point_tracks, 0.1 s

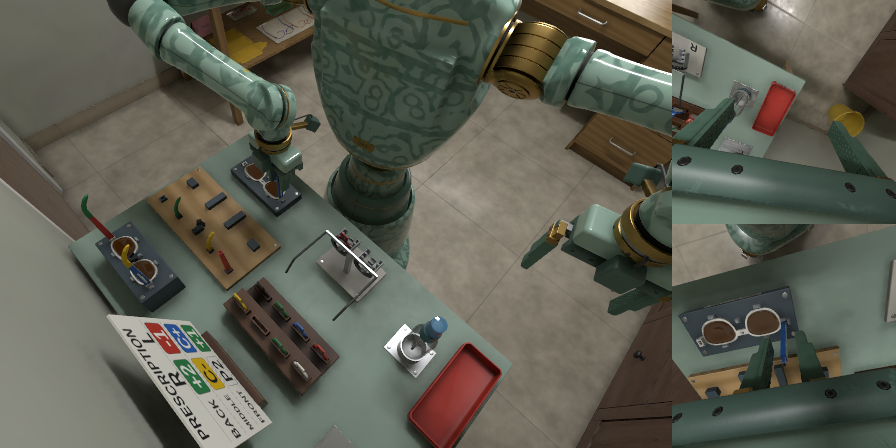R -125 -95 812, -6 50 86, 71 63 -32, 26. L 319 78 497, -6 50 86, 85 48 -22, 110. Base. Camera 759, 6 -50 -86
0: (273.5, 141.8, 0.708)
1: (271.2, 173.4, 0.819)
2: (285.0, 185.9, 0.804)
10: (641.0, 239.7, 0.393)
11: (620.9, 306.4, 0.483)
12: (525.4, 256.6, 0.511)
base: (0.000, 0.000, 0.000)

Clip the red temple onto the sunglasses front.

0: (267.9, 144.7, 0.701)
1: (266.4, 176.3, 0.812)
2: (280.2, 188.9, 0.797)
10: (640.9, 239.8, 0.394)
11: (620.8, 306.5, 0.483)
12: (525.4, 256.7, 0.511)
